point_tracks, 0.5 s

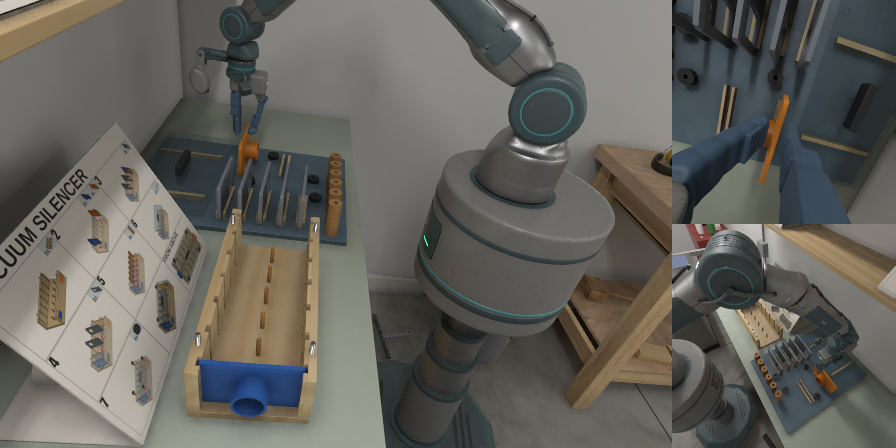R -241 -240 1112, -15 80 59, -99 -12 -8, 20. Base. Camera 621, 14 -80 -58
0: (240.3, 80.7, 1.042)
1: (247.3, 128.9, 1.114)
2: (231.2, 126.6, 1.111)
base: (0.000, 0.000, 0.000)

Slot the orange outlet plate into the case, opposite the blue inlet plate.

0: (240.9, 101.3, 1.071)
1: (247.7, 146.9, 1.143)
2: (232.1, 144.8, 1.139)
